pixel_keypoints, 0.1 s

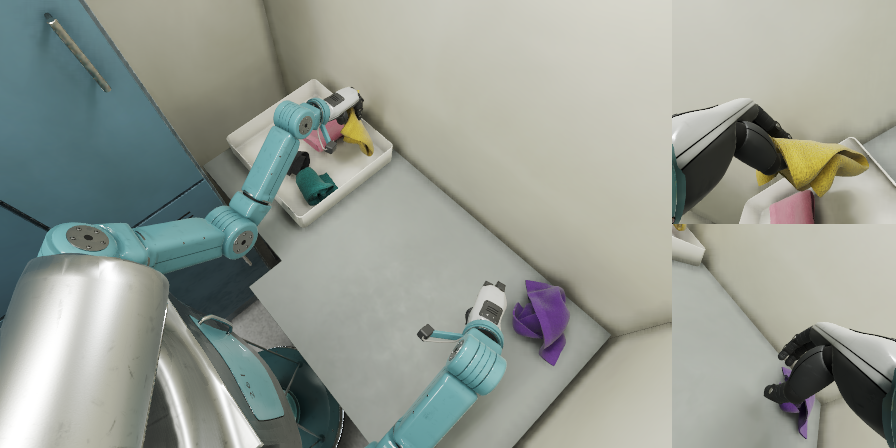R 295 171 785, 19 26 95, 54 -83 12, 45, tips 15 17 125, 21 76 125, 4 77 125. L 51 -278 977, 35 10 93, -59 80 13, 5, tips 5 -30 124, 21 -47 125, 9 -54 128. Base. Camera 1744, -7 -43 -90

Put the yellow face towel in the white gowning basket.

R652616500634640501647604500t500500500i500500500m500500500 L505309509519342508523333508t512467488i497518491m496514492
